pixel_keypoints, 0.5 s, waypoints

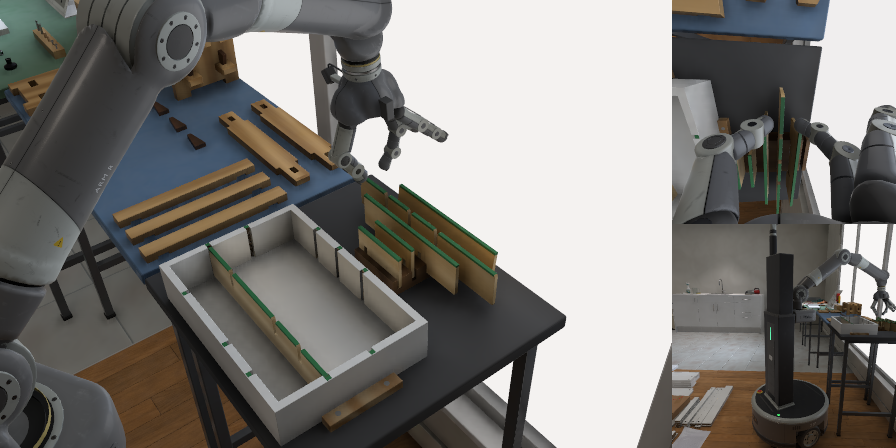R 61 -99 1222, 12 75 66, 81 -45 36, 28, tips 0 -27 176, 30 118 163, 0 24 178, -30 125 157. Base. Camera 800, -6 -78 -62

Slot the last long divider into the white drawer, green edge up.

R528328505527425506544411503t500505500i500507494m500495500r500500500 B500500500
